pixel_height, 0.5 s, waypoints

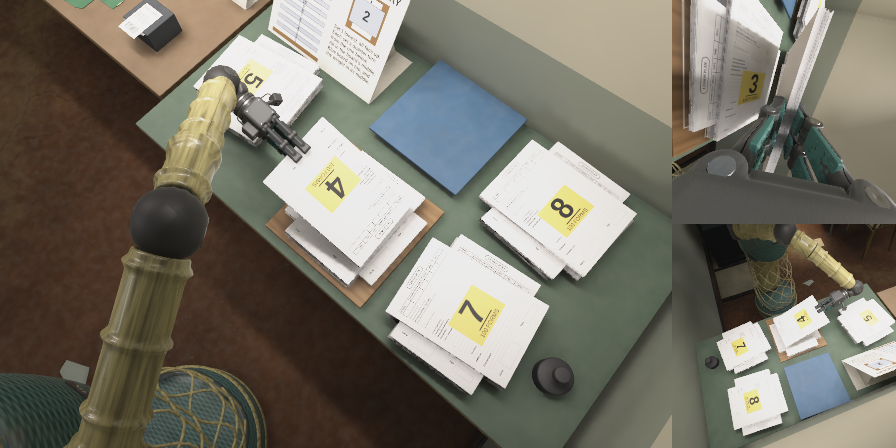R -154 969 546, 73 34 -60, 25 -94 -22, 11. Base. Camera 1160, -6 93 35, 100 7 0

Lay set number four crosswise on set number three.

R310157185500505498489 B500500500
